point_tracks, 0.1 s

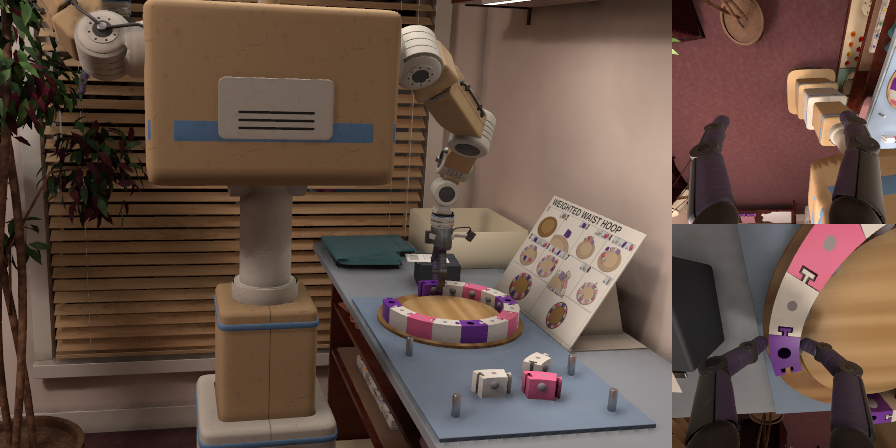R 260 148 1864, -4 97 23, 6 23 -97, 36, tips 0 -27 145, 0 26 146. L -459 -286 1539, -4 97 23, 98 -1 21, 126, tips 0 75 146, 0 -74 147. Base. Camera 1390, 4 -97 -23
0: (440.2, 235.5, 1.837)
1: (434.5, 277.6, 1.892)
2: (438.8, 284.5, 1.837)
3: (0.000, -0.027, 0.145)
4: (0.000, 0.026, 0.146)
10: (115.6, 28.8, 1.511)
11: (153.1, 88.5, 1.554)
12: (81.1, 86.7, 1.523)
13: (0.000, 0.075, 0.146)
14: (0.000, -0.074, 0.147)
base: (0.000, 0.000, 0.000)

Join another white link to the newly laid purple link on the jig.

0: (441.0, 229.7, 1.831)
1: (435.2, 271.9, 1.888)
2: (439.6, 278.9, 1.830)
3: (0.000, -0.028, 0.146)
4: (0.000, 0.028, 0.147)
10: (115.5, 28.7, 1.510)
11: (153.1, 88.4, 1.554)
12: (81.1, 86.7, 1.523)
